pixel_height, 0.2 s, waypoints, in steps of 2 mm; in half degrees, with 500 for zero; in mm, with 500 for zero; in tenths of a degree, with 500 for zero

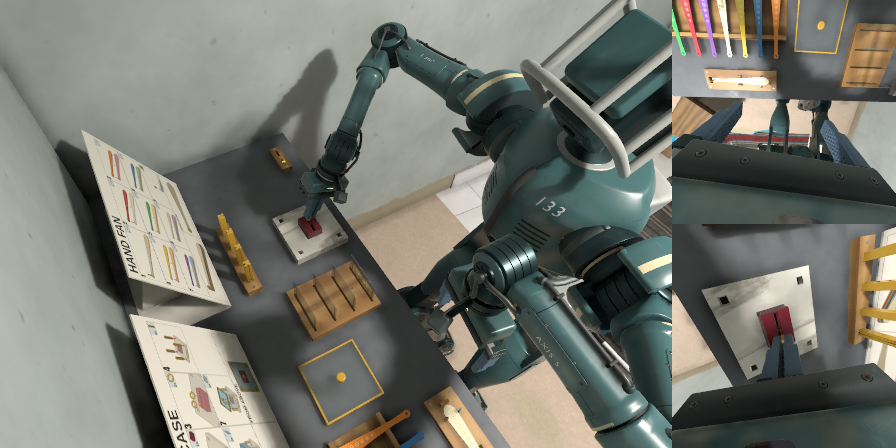R -29 922 708, -33 92 -20, -80 -39 -46, 4. L 231 698 302, 0 100 0, -32 0 95, 110. Base. Camera 1768, 3 81 59, 100 -4 0

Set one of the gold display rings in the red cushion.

R310213421500500500497 B500500500
